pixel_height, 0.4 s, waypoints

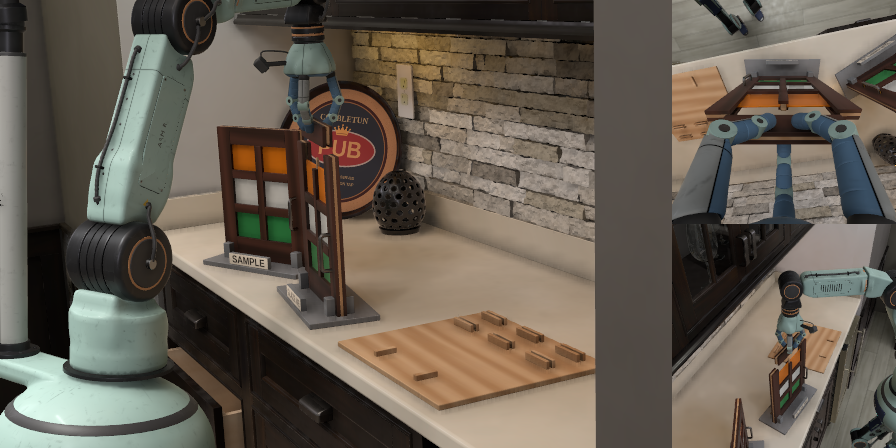R -58 267 2046, -1 100 2, 25 -1 97, 24, tips 0 -19 146, 16 9 145, -19 11 146. Base. Camera 615, -1 22 98, 100 5 0

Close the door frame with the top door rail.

R311129337498500500485t500502500i498499499m504497498 B500500500
